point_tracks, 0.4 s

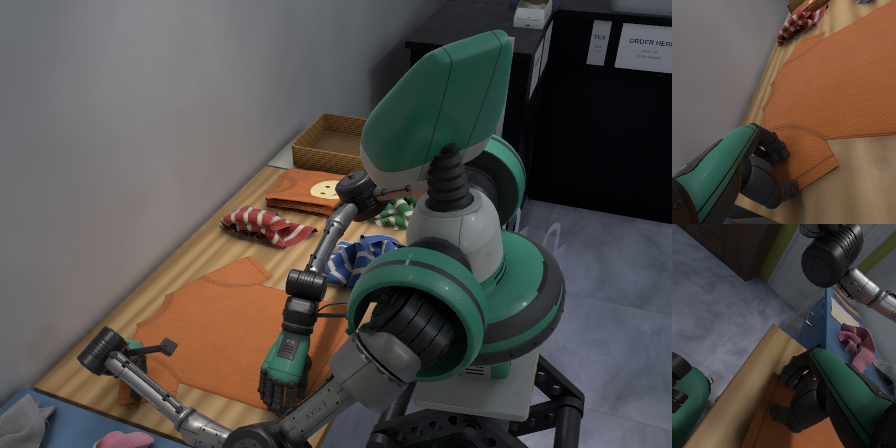R -76 332 1258, 2 84 54, -39 51 -77, 32, tips 15 24 124, 21 70 126, 4 71 125, -12 71 122, -27 73 109. L -381 312 1300, 2 83 55, 16 54 -83, 32, tips 15 -23 124, 21 -70 126, 4 -71 125, -12 -71 122, -28 -73 109. Base. Camera 978, -3 -84 -55
0: (290.6, 353.7, 1.193)
1: (300.4, 391.1, 1.278)
2: (288.4, 410.9, 1.238)
3: (0.015, 0.024, 0.124)
4: (0.021, 0.070, 0.126)
5: (0.004, 0.071, 0.125)
6: (-0.012, 0.071, 0.122)
7: (-0.027, 0.073, 0.109)
10: (126.0, 338.8, 1.234)
11: (136.6, 394.9, 1.279)
12: (138.9, 374.9, 1.322)
13: (0.015, -0.023, 0.124)
14: (0.021, -0.070, 0.126)
15: (0.004, -0.071, 0.125)
16: (-0.012, -0.071, 0.122)
17: (-0.028, -0.073, 0.109)
base: (0.000, 0.000, 0.000)

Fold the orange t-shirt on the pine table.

0: (290.9, 355.0, 1.195)
1: (300.7, 392.0, 1.281)
2: (288.4, 412.2, 1.240)
3: (0.015, 0.023, 0.125)
4: (0.021, 0.070, 0.125)
5: (0.004, 0.070, 0.125)
10: (126.7, 340.9, 1.238)
11: (137.3, 396.8, 1.282)
12: (139.6, 376.8, 1.325)
17: (-0.027, -0.073, 0.109)
